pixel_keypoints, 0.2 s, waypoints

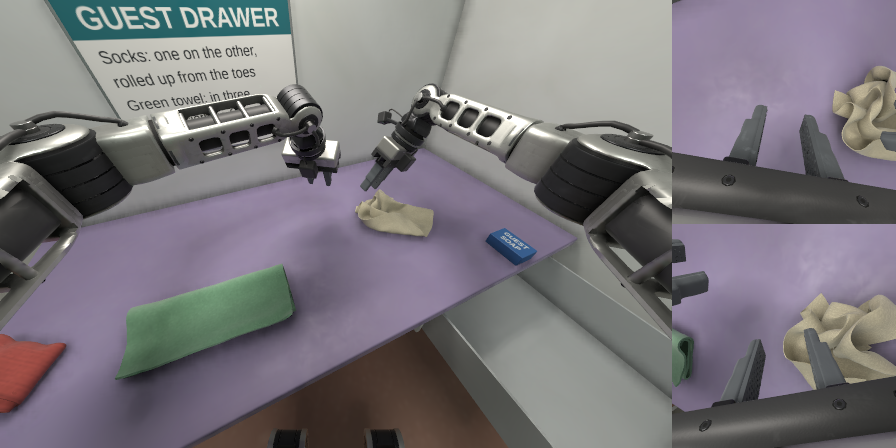R 88 -100 571, -49 64 59, 61 -23 76, 40. L -41 -111 561, 9 34 94, 98 14 -15, 34. Base. Head 0 43. Camera 1247, 0 -73 -68

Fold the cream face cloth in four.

R565379500528441500539438500 L473385499493434500472430500 B500500450
